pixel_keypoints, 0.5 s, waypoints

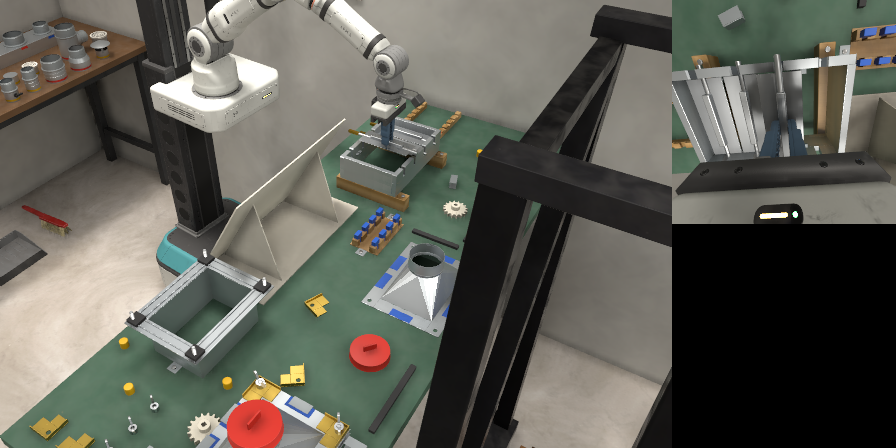R 140 -232 1697, 1 77 64, -54 54 -64, 11. Base. Camera 1051, -1 -77 -64

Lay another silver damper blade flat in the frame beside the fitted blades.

R552319505552374502548380506
